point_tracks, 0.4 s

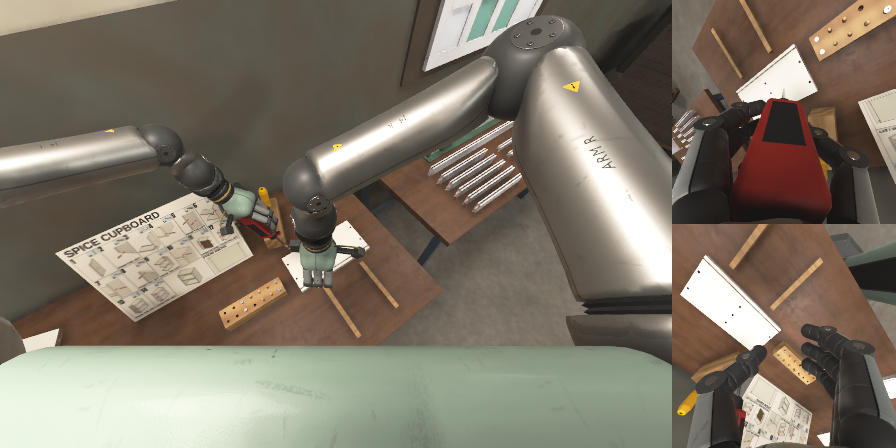R -37 110 607, 0 53 85, -6 85 -53, 39, tips 0 -29 145, 23 28 147, 0 28 147, -23 28 147. L -204 5 695, 41 50 76, -91 18 37, 35, tips 0 24 144, 23 -28 147, 0 -29 146, -23 12 137. Base. Head 0 57. Camera 854, 0 -54 -84
0: (317.2, 245.6, 0.505)
1: (321.2, 256.5, 0.622)
2: (318.9, 279.1, 0.591)
3: (0.000, -0.029, 0.145)
4: (0.023, 0.028, 0.147)
5: (0.000, 0.028, 0.147)
6: (-0.023, 0.028, 0.147)
10: (232.2, 200.5, 0.603)
11: (255.5, 226.4, 0.705)
12: (271.0, 222.9, 0.684)
13: (0.000, 0.024, 0.144)
14: (0.023, -0.028, 0.147)
15: (0.000, -0.029, 0.146)
16: (-0.023, 0.012, 0.137)
base: (0.000, 0.000, 0.000)
head: (0.000, 1.000)

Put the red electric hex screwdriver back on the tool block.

0: (314.4, 246.1, 0.504)
1: (319.2, 256.8, 0.621)
2: (316.8, 279.6, 0.590)
3: (0.000, -0.030, 0.145)
10: (229.6, 201.0, 0.602)
11: (255.5, 226.2, 0.701)
12: (266.9, 223.6, 0.686)
13: (0.000, -0.013, 0.124)
14: (0.023, -0.001, 0.138)
15: (0.000, -0.001, 0.137)
base: (0.000, 0.001, 0.000)
